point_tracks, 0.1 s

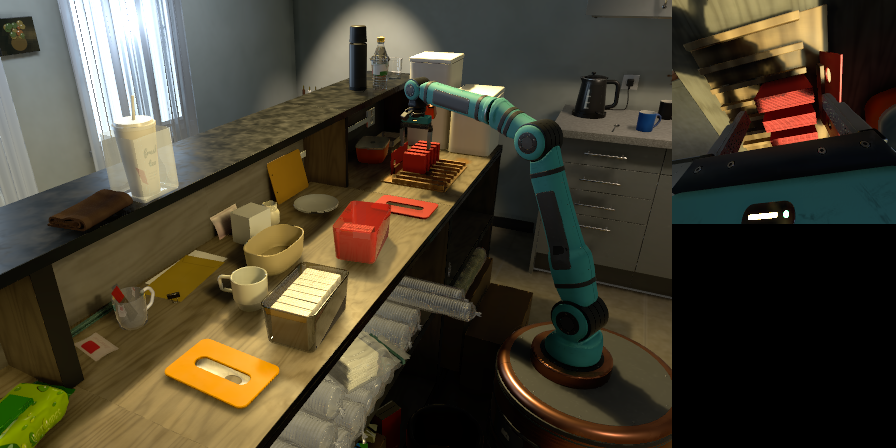R 321 -322 2147, 2 90 43, -89 -19 43, 102. Base. Camera 774, -2 -90 -43
0: (415.7, 114.2, 2.095)
1: (428.7, 145.4, 2.121)
2: (400.2, 141.7, 2.173)
base: (0.000, 0.000, 0.000)

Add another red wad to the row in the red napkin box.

0: (415.6, 116.8, 2.100)
1: (428.5, 147.9, 2.126)
2: (400.1, 144.2, 2.178)
